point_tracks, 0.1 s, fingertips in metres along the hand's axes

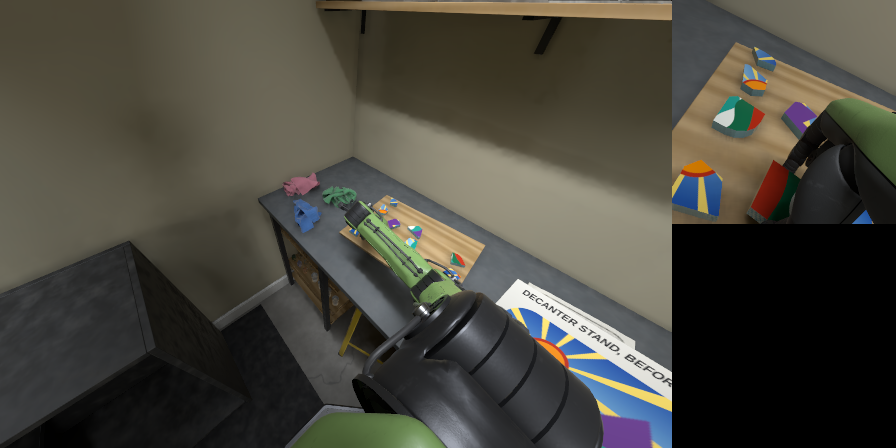R 128 37 857, -8 60 80, 81 -43 40, 27, tips 15 18 124, 14 77 125, 6 43 65, -10 41 58. Base. Head -40 45. Camera 686, 0 -70 -71
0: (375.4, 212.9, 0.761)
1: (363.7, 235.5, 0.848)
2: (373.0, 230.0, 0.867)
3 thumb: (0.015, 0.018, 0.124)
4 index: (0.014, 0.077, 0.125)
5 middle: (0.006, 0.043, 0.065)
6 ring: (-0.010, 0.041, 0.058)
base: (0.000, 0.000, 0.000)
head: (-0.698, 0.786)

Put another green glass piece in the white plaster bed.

0: (375.7, 212.6, 0.760)
1: (365.3, 234.4, 0.849)
2: (371.7, 230.6, 0.862)
3 thumb: (0.015, 0.029, 0.122)
4 index: (0.016, 0.065, 0.124)
5 middle: (0.006, 0.044, 0.063)
6 ring: (-0.010, 0.041, 0.057)
head: (-0.695, 0.786)
